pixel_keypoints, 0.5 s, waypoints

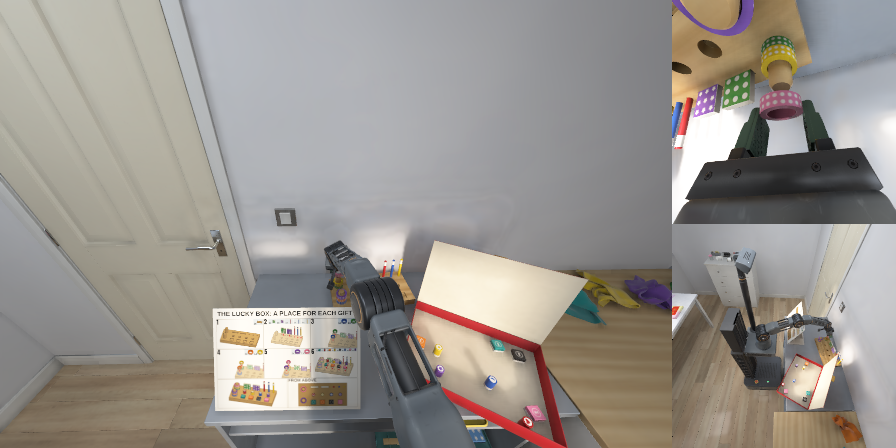R 12 192 972, 6 47 88, -99 -5 9, 43. Base. Camera 807, 0 -85 -53

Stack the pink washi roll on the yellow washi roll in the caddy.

R500553507507567507496566506 B500500500
